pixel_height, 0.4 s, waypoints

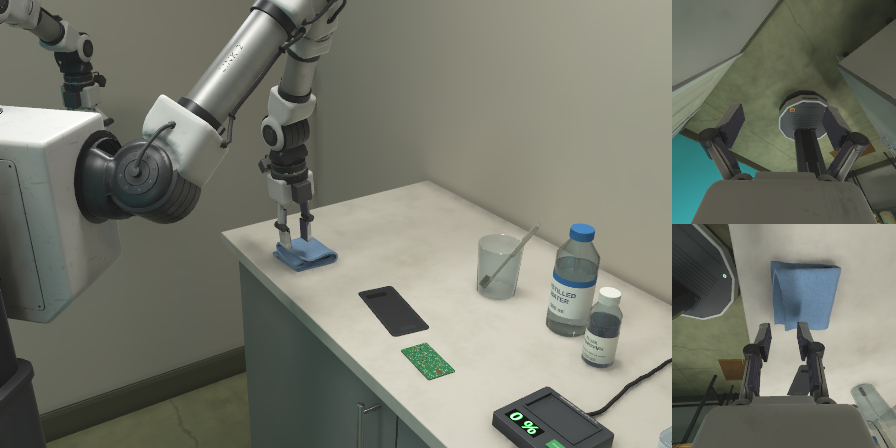R -77 608 1206, 6 100 4, 81 -7 59, 34. L -592 548 1599, 0 100 0, 97 0 -23, 96. Camera 679, 0 43 90, 100 0 0

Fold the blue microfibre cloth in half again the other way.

R295231080500500500500 L087139131500500500500
